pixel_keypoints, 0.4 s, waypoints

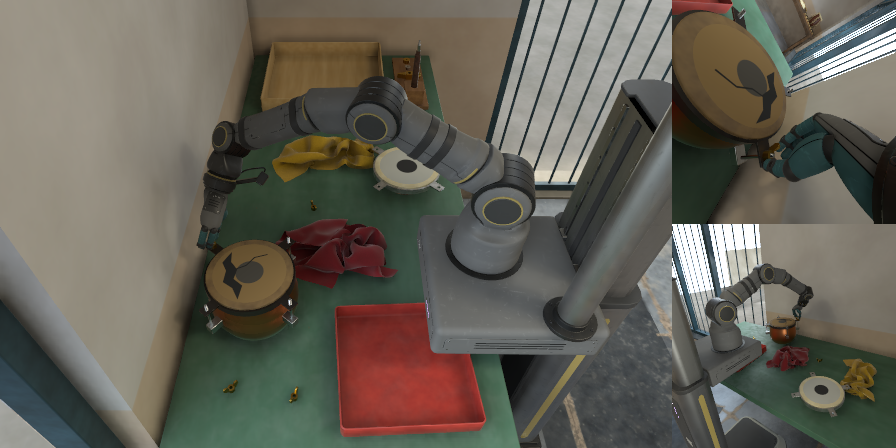R -262 32 1047, -28 62 73, -18 72 -68, 15, tips 18 25 105, 17 54 106, 3 52 105. Base. Camera 945, 0 -69 -73

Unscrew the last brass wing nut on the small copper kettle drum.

R386462510375514498375530502t489504498i501495499m500500500 B500500500
